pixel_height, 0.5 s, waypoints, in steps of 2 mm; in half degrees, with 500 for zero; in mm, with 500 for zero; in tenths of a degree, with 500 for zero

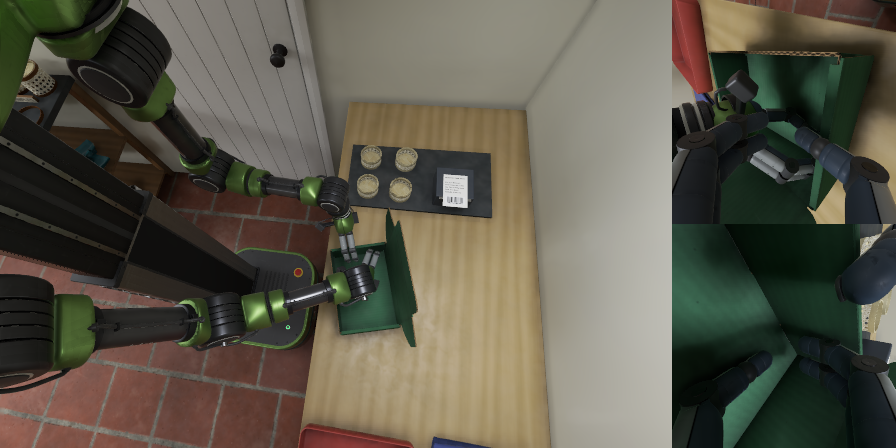R 25 1051 263, 25 69 68, 23 -73 65, 25, tips 0 -20 144, 12 22 147, -12 22 147. L -36 976 267, 17 71 -68, 1 69 72, 25, tips 0 19 144, 12 -23 146, -12 -23 146. Base. Camera 1881, -8 93 35, 100 9 0

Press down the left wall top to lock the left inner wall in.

R370262410499500501535t500465502i500499500m500500500 L351254443500500500510t500511504i500500500m500500500 B500500500
